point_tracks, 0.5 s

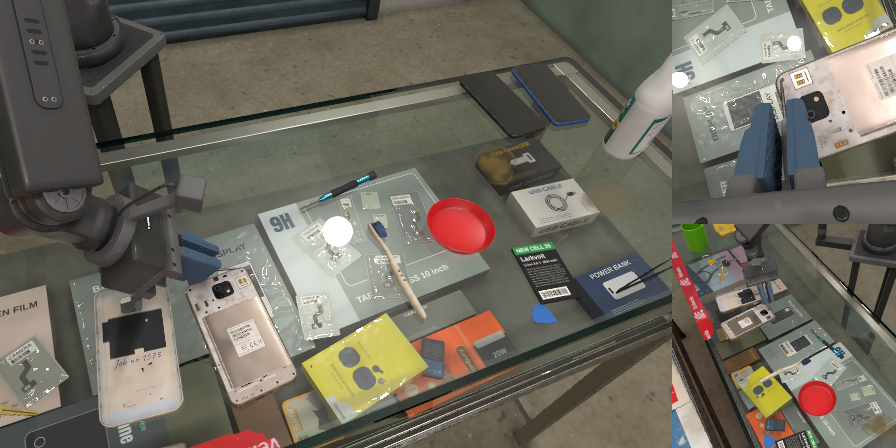R -149 42 581, 61 33 72, 27 77 -57, 8. Camera 537, 10 -61 -79
0: (98.5, 225.8, 0.494)
1: (198.4, 250.9, 0.589)
2: (201.4, 271.8, 0.573)

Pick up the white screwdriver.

0: (99.0, 227.3, 0.495)
1: (198.6, 252.9, 0.590)
2: (201.4, 272.0, 0.575)
